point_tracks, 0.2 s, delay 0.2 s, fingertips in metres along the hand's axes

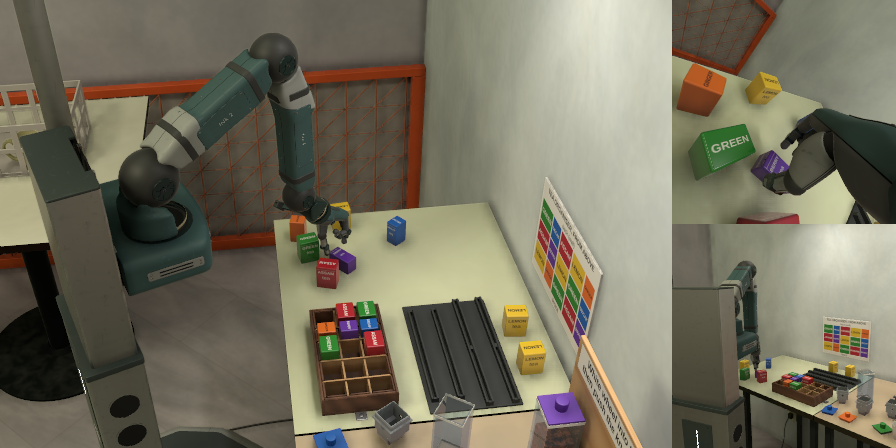R -1 51 2082, 8 83 55, 69 -45 57, 29, tips 15 16 125, 15 76 126, 6 44 74. Base. Camera 1356, -2 -80 -60
0: (330.7, 202.9, 2.016)
1: (328.0, 248.0, 2.068)
2: (341.3, 239.0, 2.096)
3 thumb: (0.015, 0.016, 0.125)
4 index: (0.015, 0.076, 0.126)
5 middle: (0.006, 0.044, 0.074)
base: (0.000, 0.000, 0.000)

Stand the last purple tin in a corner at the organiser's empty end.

0: (331.1, 211.9, 2.032)
1: (328.3, 256.4, 2.084)
2: (341.5, 247.5, 2.112)
